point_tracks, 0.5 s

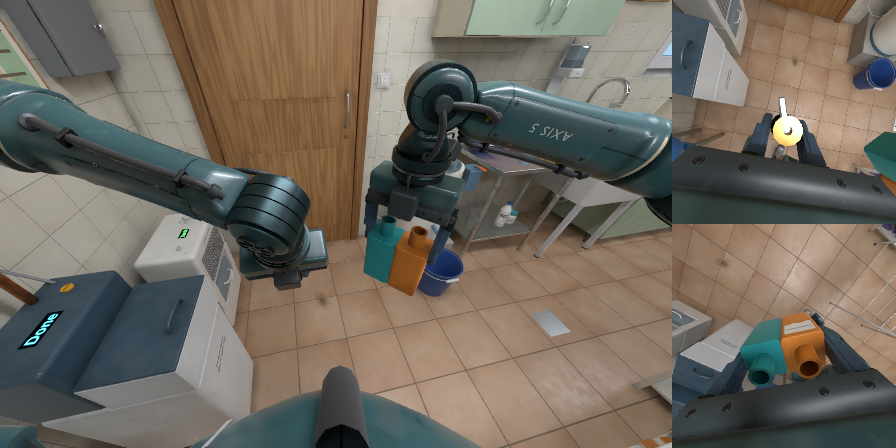R 103 30 364, 0 78 63, 83 35 -43, 95. L -77 85 396, -8 45 89, 98 -12 15, 33. Base. Head 1 39. Camera 576, 0 -78 -63
0: (415.7, 173.8, 0.288)
1: (366.9, 228.5, 0.388)
2: (435.0, 256.1, 0.339)
10: (282.5, 247.3, 0.289)
11: (306.3, 268.9, 0.400)
12: (276.2, 273.5, 0.392)
base: (0.000, 0.000, 0.000)
head: (0.017, 0.680)

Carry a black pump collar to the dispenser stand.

0: (416.2, 173.5, 0.287)
1: (368.2, 228.8, 0.387)
2: (434.0, 255.5, 0.339)
10: (282.5, 247.6, 0.288)
11: (303.9, 269.3, 0.399)
12: (278.9, 273.2, 0.392)
base: (0.022, -0.001, -0.037)
